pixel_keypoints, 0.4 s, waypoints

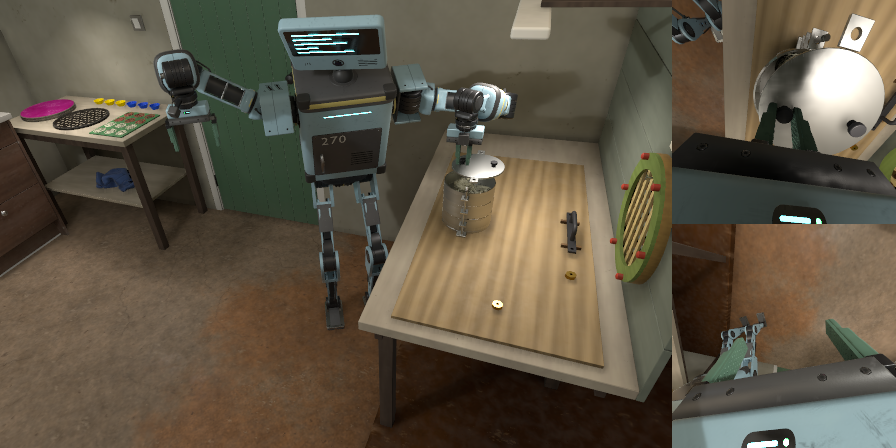R -411 -237 1315, 7 81 58, -99 14 -7, 110. L 427 -213 1492, 8 81 58, 93 15 -34, 21. Base. Camera 973, -7 -81 -58

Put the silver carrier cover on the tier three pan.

R351321500 L622364509622413511616412507 B500500500
